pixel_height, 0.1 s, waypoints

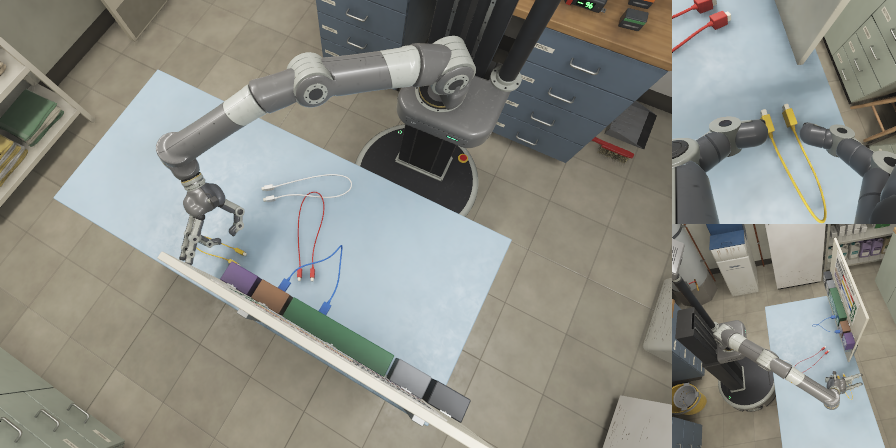R -383 1062 304, 31 68 -66, -73 -27 -63, 29, tips 0 -27 158, 30 124 157, 0 25 160, -30 124 157. Base. Camera 1162, -6 95 31, 100 6 0

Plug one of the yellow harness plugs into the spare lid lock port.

R226238093500500500501t500500500i500500500m500500500r500500501 B500500500
